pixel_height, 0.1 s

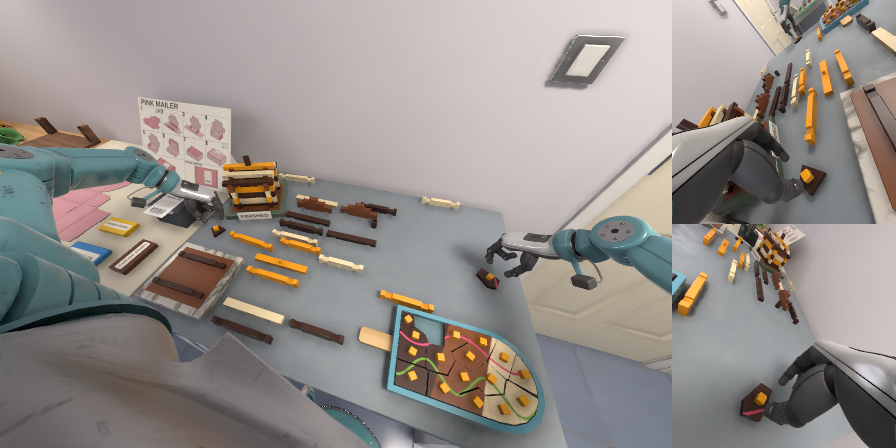R 418 487 317, 0 100 0, -57 0 82, 18, tips 16 24 125, 15 70 125, 7 44 74. L -386 492 498, 0 100 0, -96 0 -28, 18, tips 15 -23 125, 15 -70 126, 6 -44 74. Base. Head 32 46. Camera 551, 0 72 69, 100 0 0

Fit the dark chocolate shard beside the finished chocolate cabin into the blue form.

R499265064500500500499t500500500i500500500m500500500 L212222043500497500489t500493500i500507500m500500500 B500500500
